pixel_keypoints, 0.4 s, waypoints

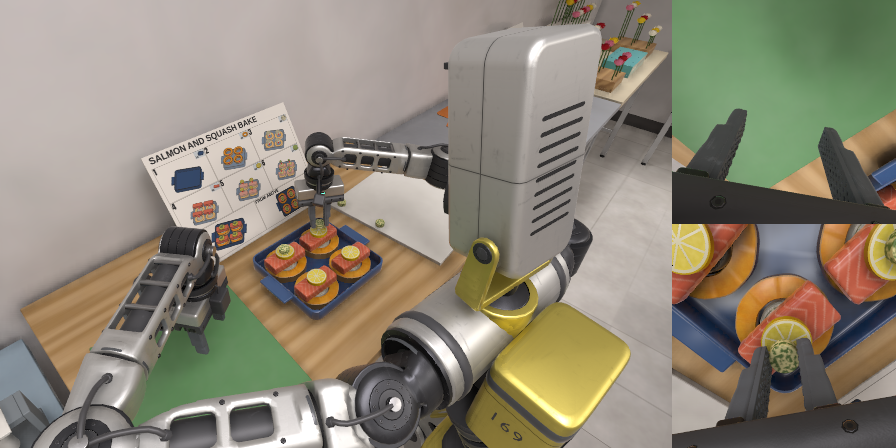R -42 -7 1027, -2 75 66, -97 15 -20, 23. L -228 193 735, -3 76 65, 18 -64 75, 62. Base. Camera 755, 3 -76 -65

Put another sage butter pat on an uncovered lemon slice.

R481444505489499504475503505 L362593500
